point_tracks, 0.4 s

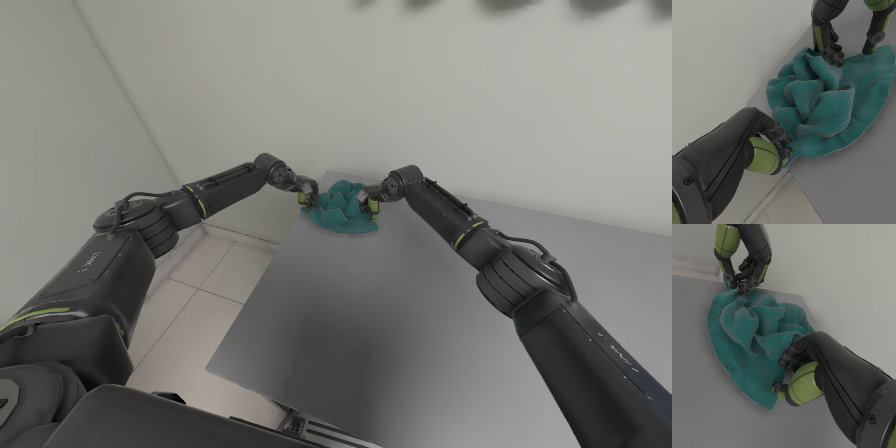R 100 -30 763, -2 68 73, -40 -67 62, 25, tips 15 27 124, 21 67 125, 4 67 125, -12 68 121, -28 70 109. L -89 -56 796, -1 68 73, -59 59 -55, 0, tips 17 -44 122, 21 -60 126, 4 -58 125, -13 -52 122, -27 -54 109. Base. Head 13 47. Camera 1325, 0 -68 -73
0: (372.0, 182.4, 0.676)
1: (370.7, 218.2, 0.749)
2: (363.7, 208.7, 0.777)
3: (0.015, 0.027, 0.124)
4: (0.021, 0.067, 0.125)
5: (0.004, 0.067, 0.125)
6: (-0.012, 0.068, 0.121)
7: (-0.028, 0.070, 0.109)
10: (304.5, 175.2, 0.708)
11: (305.6, 207.4, 0.790)
12: (309.7, 204.0, 0.801)
13: (0.017, -0.044, 0.122)
14: (0.021, -0.060, 0.126)
15: (0.004, -0.058, 0.125)
16: (-0.013, -0.052, 0.122)
17: (-0.027, -0.054, 0.109)
base: (0.000, 0.000, 0.000)
head: (0.229, 0.817)

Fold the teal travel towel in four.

0: (370.8, 182.3, 0.668)
1: (370.3, 220.1, 0.737)
2: (362.4, 207.7, 0.774)
3: (0.015, 0.020, 0.124)
4: (0.021, 0.072, 0.125)
5: (0.004, 0.074, 0.125)
6: (-0.012, 0.073, 0.121)
7: (-0.028, 0.075, 0.109)
10: (304.4, 176.7, 0.711)
11: (305.3, 208.8, 0.793)
12: (309.3, 205.4, 0.804)
13: (0.018, -0.063, 0.113)
14: (0.021, -0.044, 0.119)
15: (0.004, -0.050, 0.122)
